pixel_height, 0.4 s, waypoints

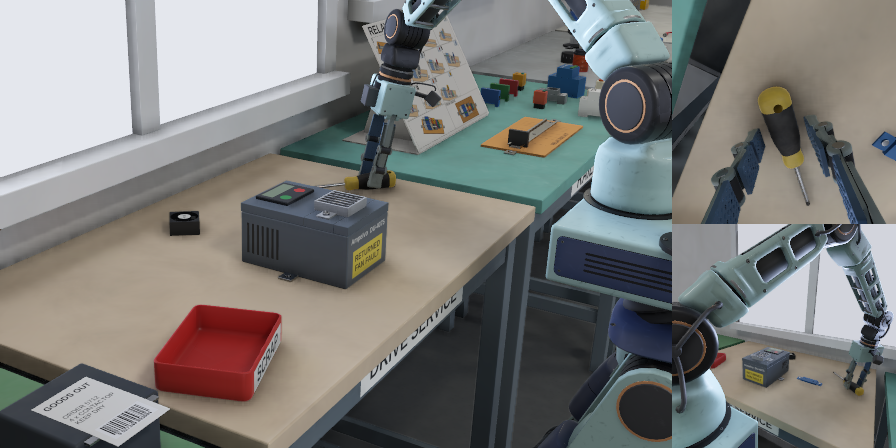R 84 559 1714, -20 98 -5, 25 0 -97, 50. Base. Camera 593, 1 36 93, 100 -3 0

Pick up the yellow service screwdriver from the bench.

R370173029500500499493 B500499500
